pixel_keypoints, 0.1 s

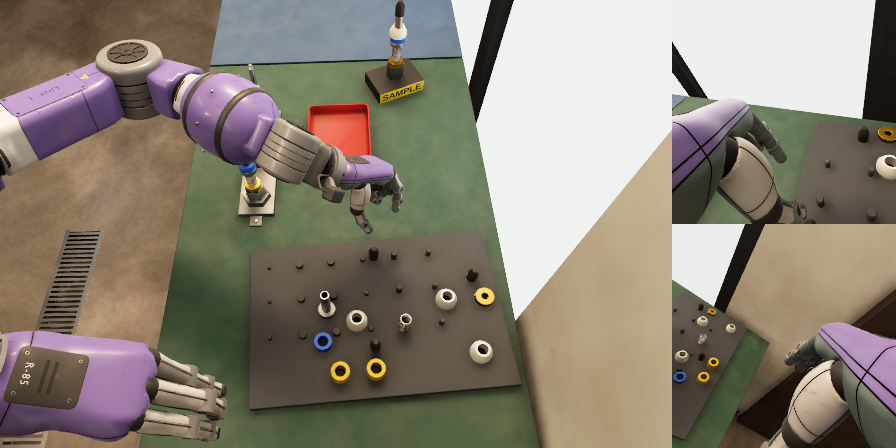R -162 146 414, 4 51 86, 100 0 -5, 96, tips 15 -12 123, 21 106 124, 4 106 125, -13 107 122. L 75 -14 798, 26 70 67, -76 57 -31, 28, tips 14 -17 124, 15 -76 125, 7 -44 74, -10 -40 66. Base. Camera 806, -4 -51 -86

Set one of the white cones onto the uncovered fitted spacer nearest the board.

R241697500 L554428506551526504578503501t500500500i500500500m500500499r500500500 B500500500
